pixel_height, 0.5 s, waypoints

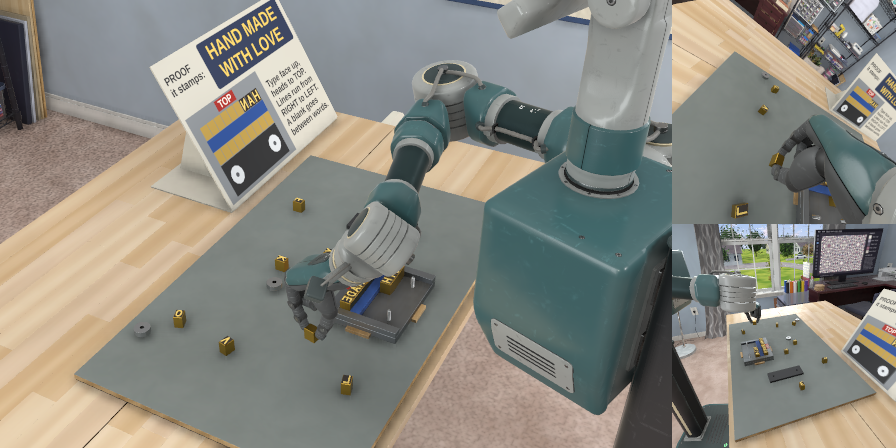R -37 796 875, -1 100 1, -77 -1 64, 6, tips 15 30 124, 16 59 126, 6 44 67, -10 42 60, -22 40 54. Camera 885, 0 58 82, 100 0 0

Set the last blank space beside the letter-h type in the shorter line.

R361283089501487499494t500507498i501492498m500500500r500500499l500501499
